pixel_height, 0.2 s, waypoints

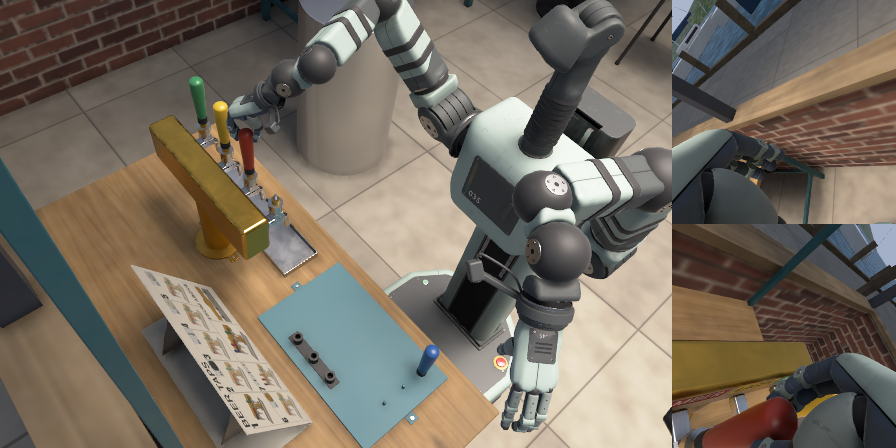R -135 861 834, 1 100 0, -95 1 32, 23, tips 11 20 104, 20 57 106, 4 56 105, -8 36 47. L 271 695 246, -1 100 0, 8 1 100, 81, tips 13 10 103, 18 -89 104, 3 -89 105, -11 -90 102. Base. Camera 1237, 5 81 58, 100 -7 0

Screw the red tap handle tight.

R245135377500507501485t507526491i498486496m501490495r500500500 L505384542500500500500 B500500500
